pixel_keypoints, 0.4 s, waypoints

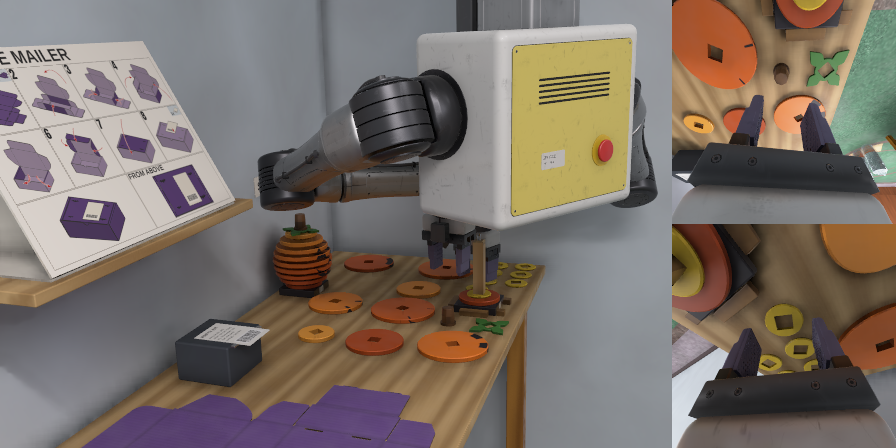R 325 111 1767, 5 97 24, -68 -14 72, 64. L 229 80 1548, 5 97 25, 81 10 -57, 48. Base. Camera 592, -5 -97 -24

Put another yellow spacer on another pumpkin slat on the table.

R638514504654595504624583504 L612471500627560500597554500 B500500500
